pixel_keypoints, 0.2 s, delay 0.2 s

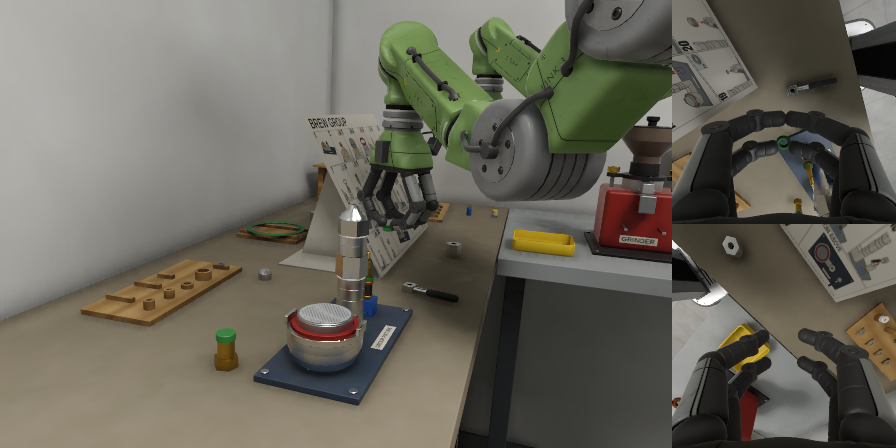R 314 -131 1137, -4 97 22, -47 -21 85, 31, tips 18 -23 146, 18 24 147, -18 24 147, -18 -24 147. L 93 7 804, -3 97 23, 66 20 -73, 0, tips 19 8 130, 18 -5 130, -18 -14 130, -18 13 130. Base. Camera 287, 3 -97 -22

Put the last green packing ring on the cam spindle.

R648324500652411497634407502t500500500i500500500m500500500r500500500 L547376404549507408536504403t500498499i500502499m500501499r500499499 B500500500
